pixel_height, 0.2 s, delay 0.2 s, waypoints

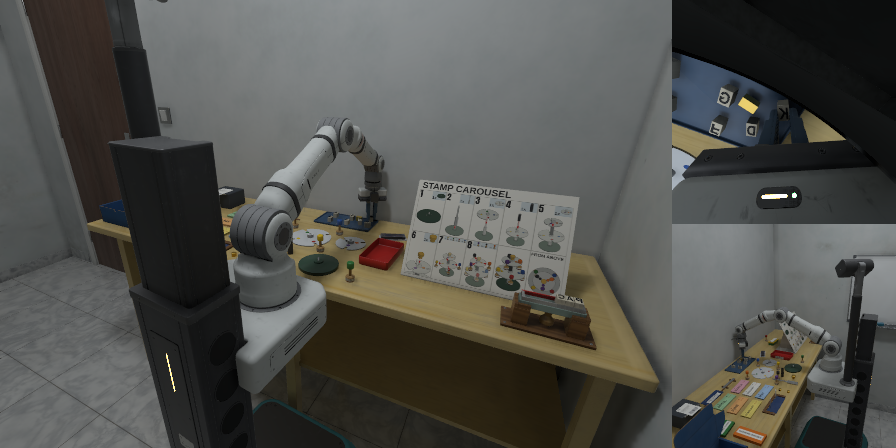R 152 487 1324, 0 100 0, 99 0 12, 15. Base. Camera 518, 0 37 93, 100 -1 0

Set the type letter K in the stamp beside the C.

R372206080500502500485 B500500500
